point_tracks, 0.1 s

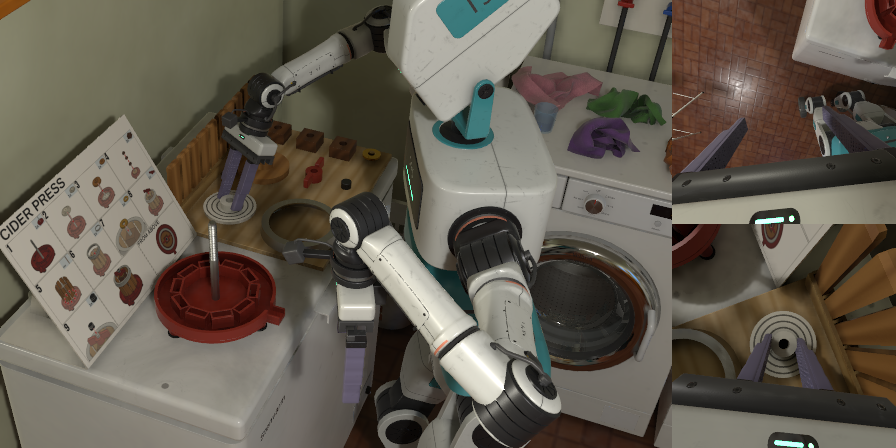R -231 -54 2003, -33 86 38, -63 -50 59, 41. L 18 198 1345, -5 78 62, -5 -62 78, 128. Base. Camera 1243, 5 -79 -62
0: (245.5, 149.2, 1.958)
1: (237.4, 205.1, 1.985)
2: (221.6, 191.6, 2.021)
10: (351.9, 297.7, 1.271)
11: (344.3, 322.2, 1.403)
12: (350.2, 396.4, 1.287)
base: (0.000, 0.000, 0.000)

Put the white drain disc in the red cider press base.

0: (245.3, 138.6, 1.937)
1: (231.8, 190.8, 1.977)
2: (226.2, 186.0, 1.989)
10: (352.1, 297.8, 1.271)
11: (344.4, 322.3, 1.403)
12: (350.3, 396.5, 1.287)
